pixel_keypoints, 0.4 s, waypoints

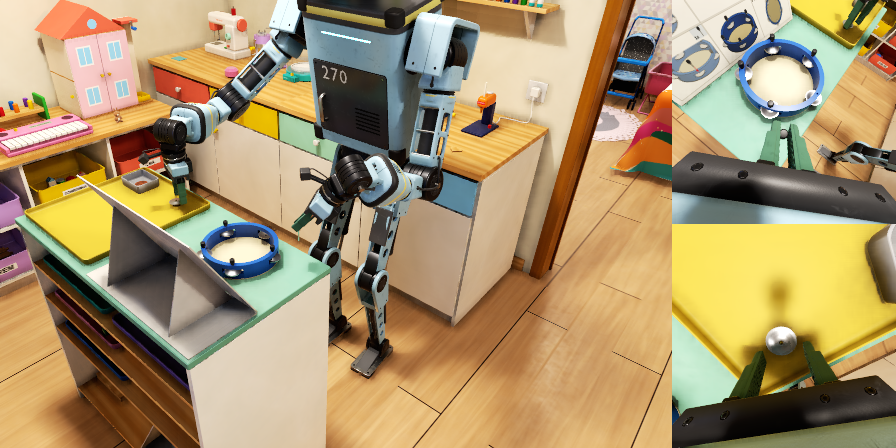R -472 -86 1586, -2 84 54, -49 -48 73, 52. L -94 0 1312, -65 55 53, 24 -51 82, 11. Base. Camera 1608, 3 -84 -54

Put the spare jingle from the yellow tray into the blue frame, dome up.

R340407503349468503342453503 L492458500463496496461501504 B500500500
